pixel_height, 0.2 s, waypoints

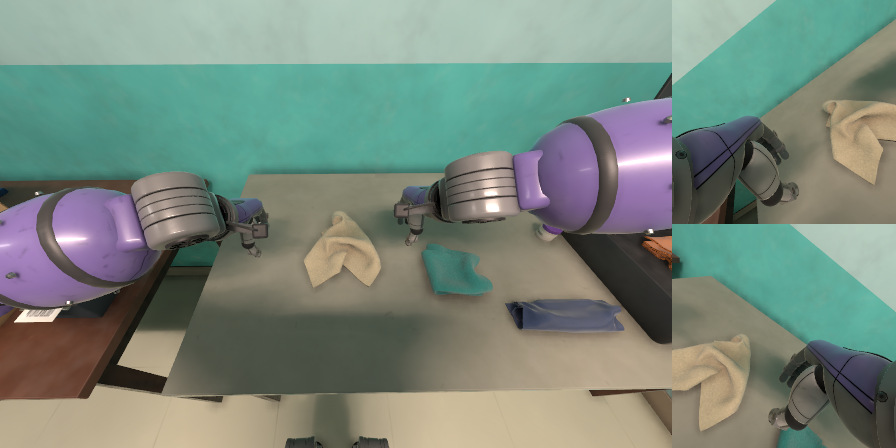R 148 361 301, 0 100 0, 0 0 100, 40, tips 15 19 124, 21 74 125, 4 75 125, -12 75 122. L -158 370 277, 0 100 1, 0 1 -100, 36, tips 15 -22 124, 21 -72 125, 4 -73 125, -13 -73 121. Base. Head 0 49. Camera 523, 0 75 66, 100 0 0

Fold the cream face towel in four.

R405228163500500500499t500500500i500500500m500500500r500500500 L258240153500500500500t500500500m500500500r500500501 B500500500
